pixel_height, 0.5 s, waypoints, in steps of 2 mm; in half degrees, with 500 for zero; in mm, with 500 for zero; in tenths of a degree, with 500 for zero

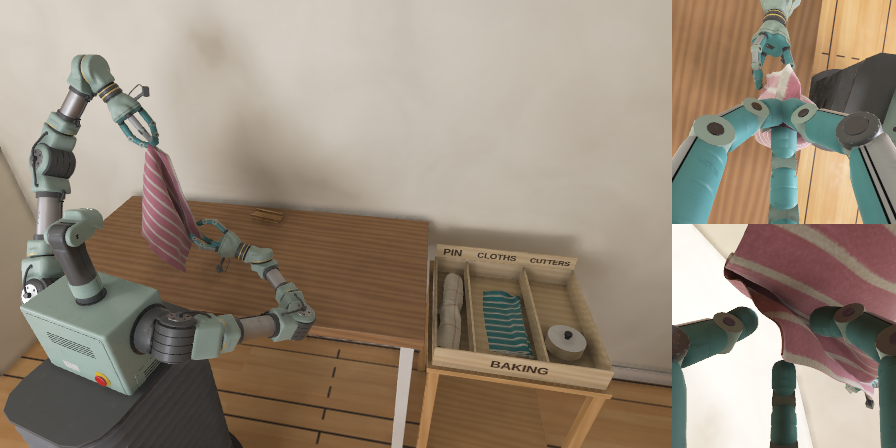R -486 812 1189, -91 -38 19, 22 -80 -55, 39, tips 0 -28 147, 24 14 146, -24 14 146. L -550 481 1178, 52 85 -10, 38 -33 -87, 0, tips 0 5 147, 4 -4 147, -11 -7 146. Base. Camera 1880, -1 55 83, 100 2 0

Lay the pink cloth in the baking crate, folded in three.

R197231534500500500484t500511500i493497500m507497500 L151141700500500500509t500484491i479513484m518511488 B500500500
